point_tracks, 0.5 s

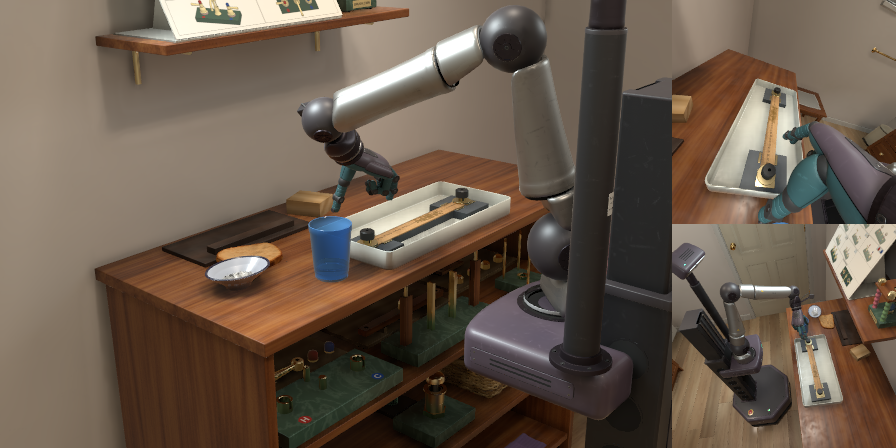R 50 -47 1651, -8 81 58, 84 -25 47, 96, tips 15 -12 123, 24 104 125, 6 106 126, -10 40 66, -21 39 59. Base. Camera 642, -3 -94 -34
0: (367.8, 144.3, 1.581)
1: (335.7, 205.7, 1.623)
2: (385.9, 191.0, 1.678)
3: (0.015, -0.012, 0.123)
4: (0.024, 0.104, 0.125)
5: (0.006, 0.106, 0.126)
6: (-0.010, 0.040, 0.066)
7: (-0.021, 0.039, 0.059)
base: (0.000, 0.000, 0.000)

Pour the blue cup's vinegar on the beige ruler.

0: (389.4, 145.6, 1.575)
1: (349.1, 206.2, 1.584)
2: (365.9, 184.0, 1.685)
4: (0.024, 0.106, 0.125)
5: (0.006, 0.106, 0.125)
6: (-0.010, 0.040, 0.065)
